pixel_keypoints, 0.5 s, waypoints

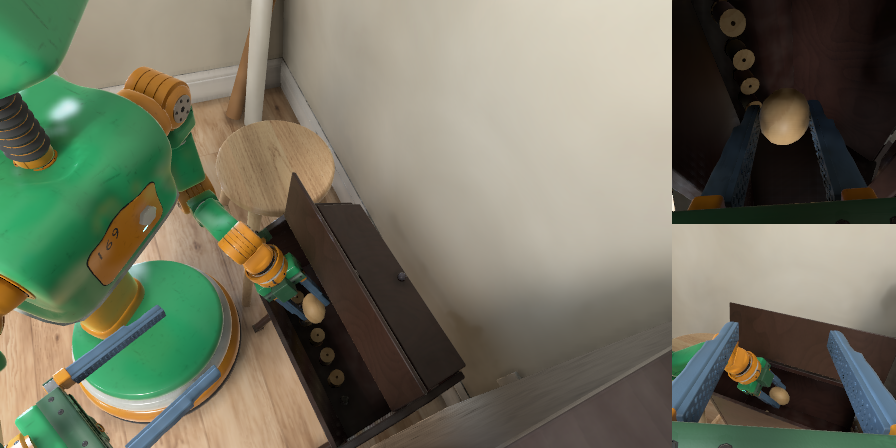R -164 129 430, 65 -56 52, 74 62 -26, 80. L -45 162 802, 47 58 67, 82 -57 -8, 41. Camera 1245, 12 -52 -85

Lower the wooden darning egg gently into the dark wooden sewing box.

R233823501 L471610609502619624484637623
